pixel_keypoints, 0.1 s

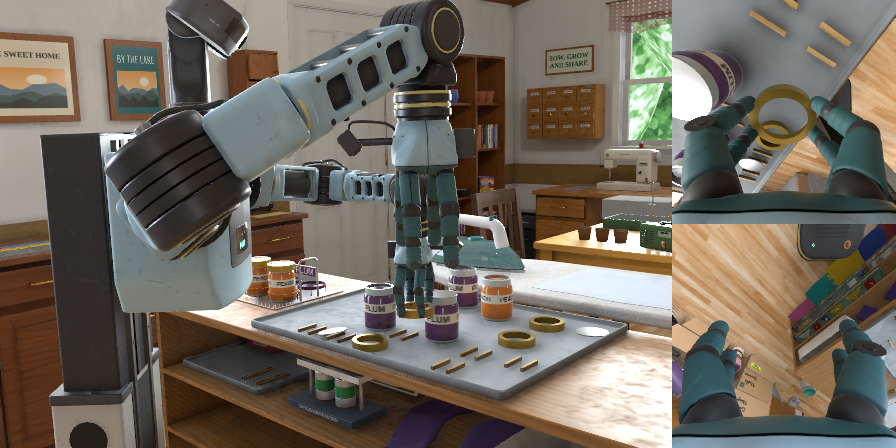R 96 22 741, 4 99 14, 1 -14 99, 112, tips 19 -66 131, 19 66 131, -19 66 131, -19 -66 131. L 150 154 1298, 4 99 14, -32 14 -94, 54, tips 19 34 130, 19 -36 131, -19 -37 131, -19 35 131. Base. Camera 445, -4 -99 -14

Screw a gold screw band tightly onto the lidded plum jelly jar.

R585362500595546500581514500t500500500i500500500m500500500r500500500 L587474521592570526585560516t499474493i500542485m500543485r500459485 B500500500
